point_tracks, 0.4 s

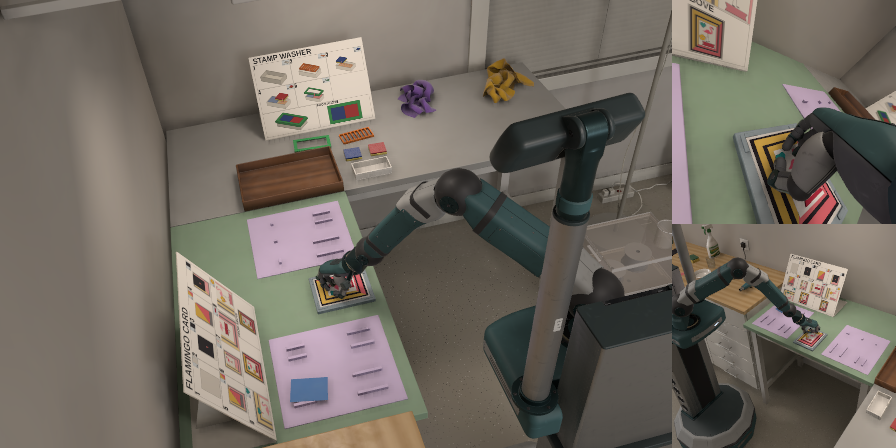R -10 192 1812, 0 79 61, -75 -40 52, 6, tips 18 32 107, 18 62 108, 7 43 74. Base. Camera 1360, -9 -74 -67
0: (331.2, 259.5, 1.738)
1: (334.8, 294.5, 1.805)
2: (327.8, 290.2, 1.818)
3: (0.018, 0.032, 0.107)
4: (0.018, 0.062, 0.108)
5: (0.007, 0.043, 0.074)
base: (0.000, 0.000, 0.000)

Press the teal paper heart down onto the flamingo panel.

0: (330.6, 258.8, 1.741)
1: (334.0, 293.6, 1.808)
2: (327.3, 289.5, 1.821)
4: (0.018, 0.061, 0.108)
